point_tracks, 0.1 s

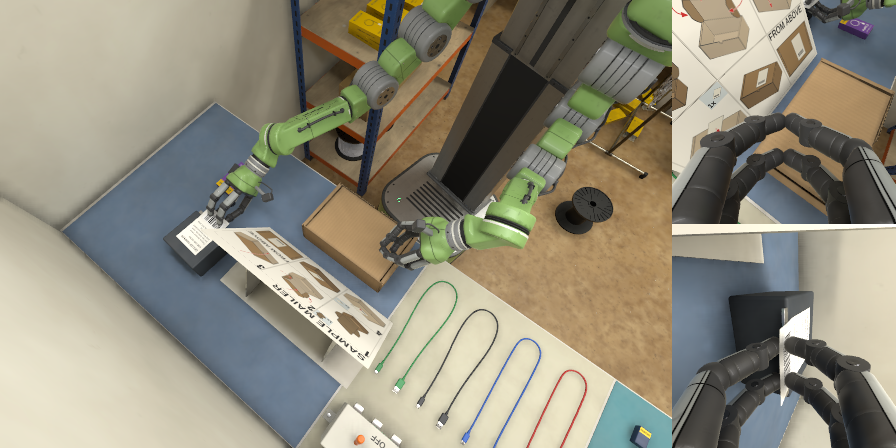R -304 -20 964, -62 78 9, -25 -10 -96, 1, tips 18 -8 147, 18 9 147, -18 8 146, -18 -9 147. L 120 56 823, -72 21 66, 11 -91 41, 0, tips 19 7 146, 18 -6 146, -18 -7 146, -18 6 146. Base. Camera 1763, 2 -41 -91
0: (245.6, 179.0, 0.953)
1: (219.8, 215.9, 0.974)
2: (215.3, 215.0, 0.954)
3: (0.018, -0.008, 0.147)
4: (0.018, 0.009, 0.147)
5: (-0.018, 0.008, 0.146)
6: (-0.018, -0.009, 0.147)
10: (438.2, 238.3, 0.744)
11: (389.5, 244.2, 0.827)
12: (389.1, 252.6, 0.819)
13: (0.019, 0.007, 0.146)
14: (0.018, -0.006, 0.146)
15: (-0.018, -0.007, 0.146)
16: (-0.018, 0.006, 0.146)
base: (0.000, 0.000, 0.000)

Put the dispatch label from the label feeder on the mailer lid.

0: (245.2, 174.0, 0.938)
1: (218.9, 211.6, 0.958)
2: (214.5, 210.5, 0.938)
4: (0.018, 0.008, 0.147)
5: (-0.018, 0.007, 0.146)
6: (-0.018, -0.008, 0.146)
10: (438.3, 238.3, 0.744)
11: (389.6, 244.2, 0.827)
12: (389.1, 252.6, 0.819)
13: (0.019, 0.004, 0.144)
14: (0.018, -0.001, 0.145)
15: (-0.018, -0.003, 0.145)
16: (-0.018, 0.004, 0.145)
